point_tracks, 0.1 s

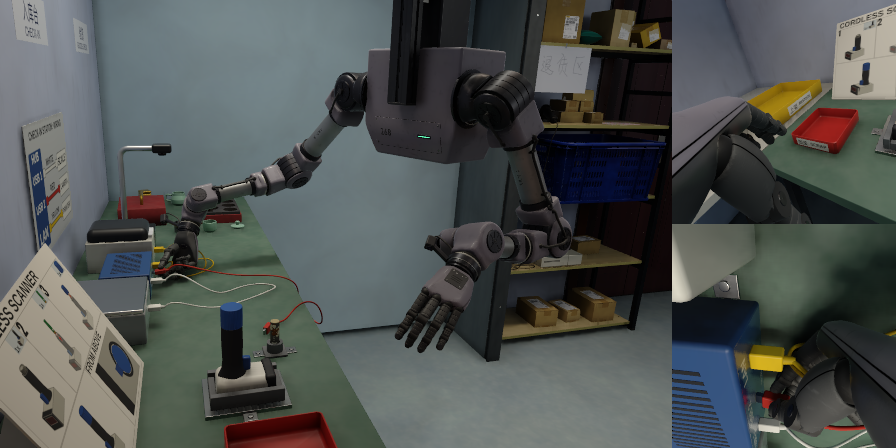R -475 126 1440, -27 38 -88, 13 92 36, 5, tips 14 36 124, 21 55 126, 5 56 126, -12 43 56, -28 41 51. L 135 191 929, -48 87 11, 32 6 94, 96, tips 15 12 123, 26 -105 124, 5 -106 125, -16 -106 122, -40 -102 103. Base. Camera 569, 3 -96 -27
0: (184.7, 250.4, 1.546)
1: (160.6, 265.1, 1.436)
2: (162.9, 273.2, 1.445)
3: (0.014, 0.036, 0.124)
4: (0.021, 0.055, 0.126)
5: (0.005, 0.056, 0.126)
6: (-0.012, 0.043, 0.056)
7: (-0.028, 0.041, 0.051)
10: (445.6, 272.5, 0.916)
11: (417.2, 326.8, 0.984)
12: (404.9, 335.6, 0.874)
13: (0.015, 0.012, 0.123)
14: (0.026, -0.105, 0.124)
15: (0.005, -0.106, 0.125)
16: (-0.016, -0.106, 0.122)
17: (-0.040, -0.102, 0.103)
base: (0.000, 0.000, 0.000)

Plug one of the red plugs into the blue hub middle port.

0: (183.2, 250.1, 1.544)
1: (159.2, 265.5, 1.435)
2: (161.0, 272.1, 1.442)
3: (0.019, 0.067, 0.110)
4: (0.020, 0.036, 0.118)
5: (0.005, 0.040, 0.117)
10: (445.5, 272.5, 0.916)
11: (417.1, 326.7, 0.984)
12: (404.8, 335.5, 0.874)
